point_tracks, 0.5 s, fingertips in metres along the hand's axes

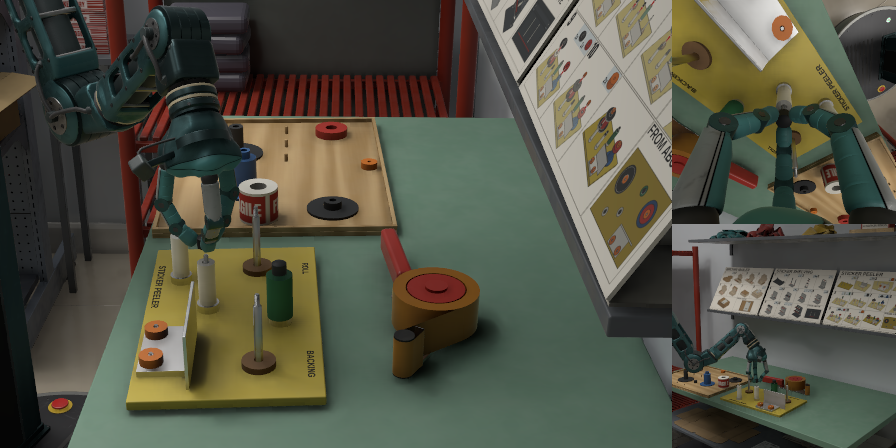R -161 14 1257, 0 90 44, -38 -41 83, 14, tips 0 -15 152, 13 8 152, -13 7 152. Base. Camera 688, 1 -90 -44
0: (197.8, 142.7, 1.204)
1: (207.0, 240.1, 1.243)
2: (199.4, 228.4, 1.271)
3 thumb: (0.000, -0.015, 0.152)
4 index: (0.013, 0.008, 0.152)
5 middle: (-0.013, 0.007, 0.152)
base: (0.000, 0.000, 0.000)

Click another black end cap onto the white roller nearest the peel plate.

0: (199.4, 156.0, 1.212)
1: (206.9, 249.9, 1.257)
2: (202.4, 242.9, 1.273)
3 thumb: (0.000, -0.011, 0.150)
4 index: (0.009, 0.003, 0.149)
5 middle: (-0.008, 0.002, 0.149)
